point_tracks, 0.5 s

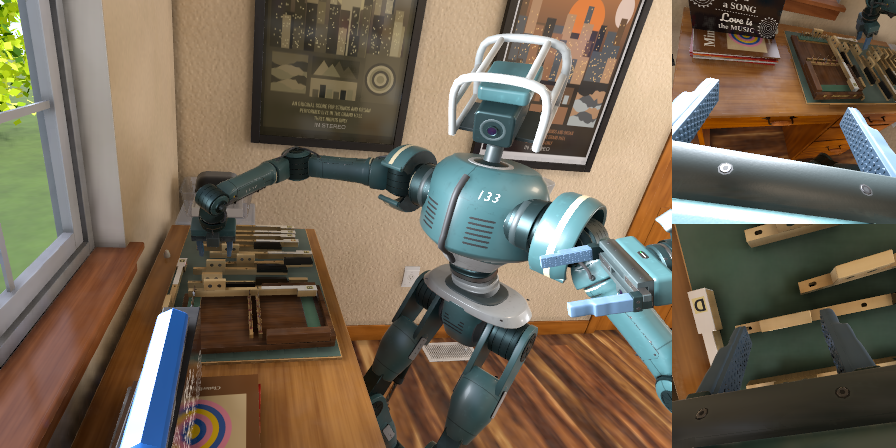R -337 77 1129, -18 65 74, 98 2 22, 63. L 337 88 600, -94 22 25, 13 -46 88, 110. Base. Camera 631, 11 -92 -39
0: (212.6, 222.4, 1.041)
1: (199.1, 250.3, 1.120)
2: (229.9, 250.6, 1.138)
10: (653.0, 266.2, 0.570)
11: (546.5, 258.5, 0.657)
12: (578.7, 310.0, 0.543)
base: (0.000, 0.000, 0.000)

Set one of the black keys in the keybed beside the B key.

0: (213.1, 224.9, 1.046)
1: (199.1, 252.9, 1.124)
2: (229.8, 253.4, 1.142)
10: (653.0, 266.2, 0.570)
11: (546.5, 258.6, 0.657)
12: (578.7, 310.0, 0.543)
